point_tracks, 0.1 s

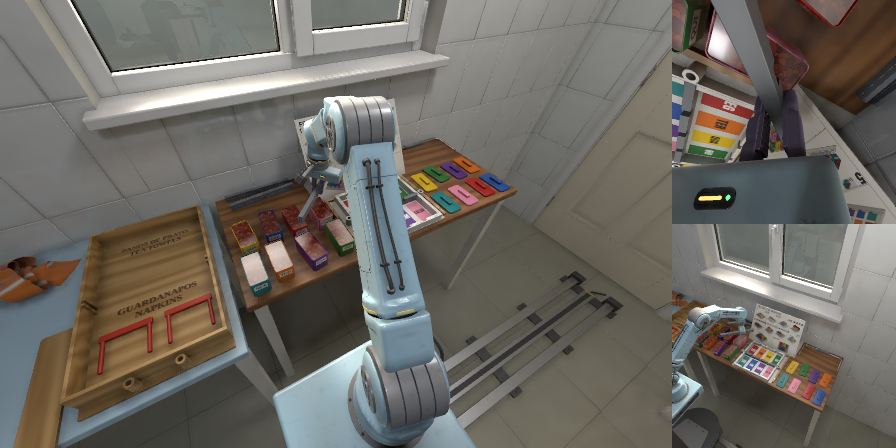R -67 -116 858, -12 71 69, -95 -28 12, 13. Base. Camera 660, 0 -69 -72
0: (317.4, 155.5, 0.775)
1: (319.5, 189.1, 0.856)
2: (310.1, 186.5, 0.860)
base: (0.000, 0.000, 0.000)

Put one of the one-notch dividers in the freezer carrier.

0: (327.8, 155.1, 0.783)
1: (326.3, 188.1, 0.864)
2: (320.4, 186.9, 0.864)
